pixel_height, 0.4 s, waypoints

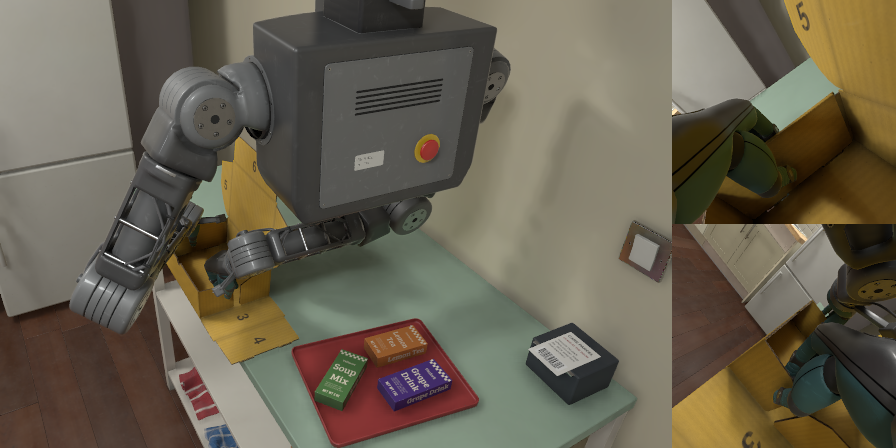R -200 815 995, 6 97 23, -71 -12 69, 0, tips 15 43 123, 19 56 125, 5 53 125, -12 50 122. L -319 827 1209, -1 97 24, 34 23 -91, 2, tips 17 -40 123, 22 -59 125, 5 -55 125, -12 -53 122. Base. Camera 865, 2 53 85, 100 -5 0

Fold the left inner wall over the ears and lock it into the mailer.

R227293047500501499500t503529485i501480491m500490495r500501500 L191238042497500499507t500505500i500495501m500495501r499495500 B500500499
